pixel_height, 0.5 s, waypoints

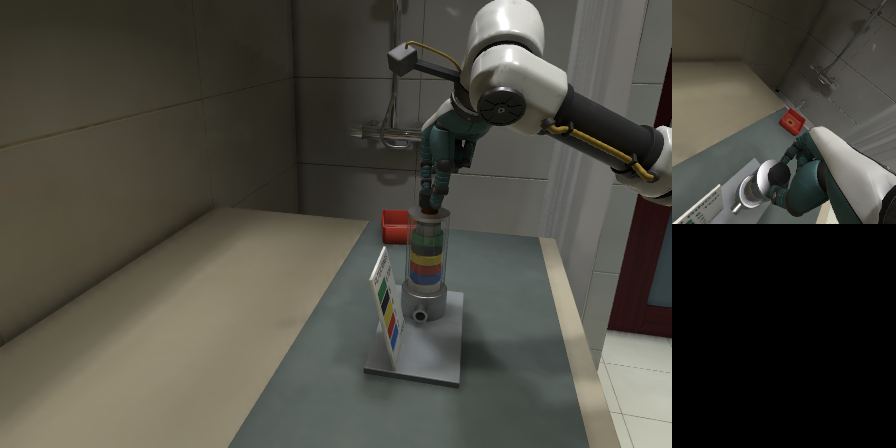R 129 206 642, -11 99 -1, -8 0 100, 20, tips 14 23 124, 15 70 125, 7 45 62, -10 42 56, -22 41 51. Base. Camera 410, 0 37 93, 100 1 0

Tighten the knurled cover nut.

R430192203500373500502t500498500i500503500m500498510r500498508l500499507 B500500500
